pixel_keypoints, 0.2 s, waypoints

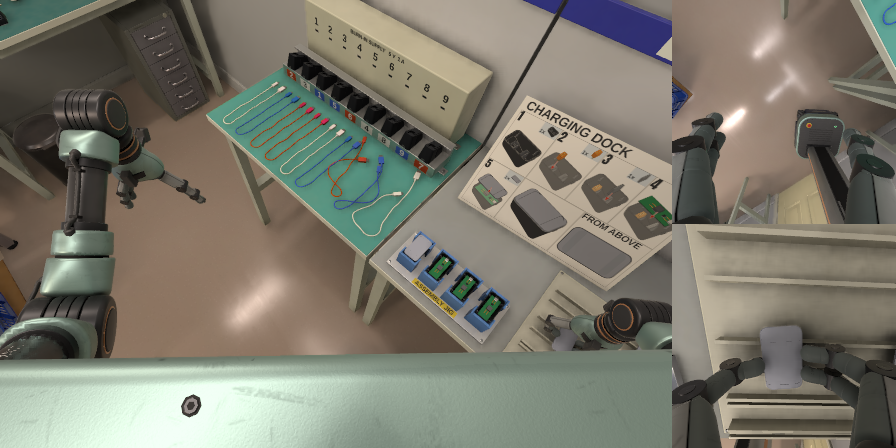R 543 278 785, 2 48 88, 77 55 -32, 34, tips 0 -27 129, 12 24 130, -12 24 130. L -367 -54 706, 0 48 88, 100 -1 1, 126, tips 0 75 145, 12 -74 147, -12 -74 147. Base. Camera 1645, 0 -47 -88

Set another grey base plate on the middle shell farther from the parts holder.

R764652471718658474738678477t500500500i500500500m500499500 L298407500 B500500500
